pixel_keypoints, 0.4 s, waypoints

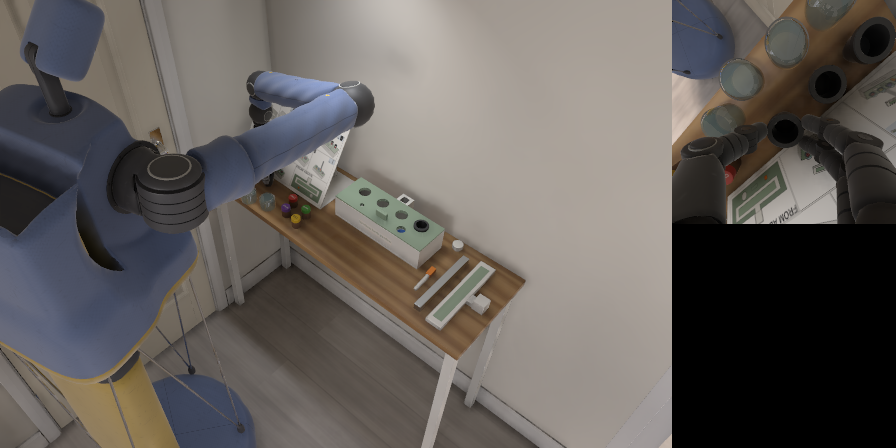R -246 -183 2080, -1 69 72, 2 -72 69, 42, tips 0 -33 176, 15 32 178, -15 31 178. Base. Camera 1441, 0 -69 -72

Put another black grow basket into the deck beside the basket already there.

R446382467449430471448416466t500508498i500493499m500495499 B500500500
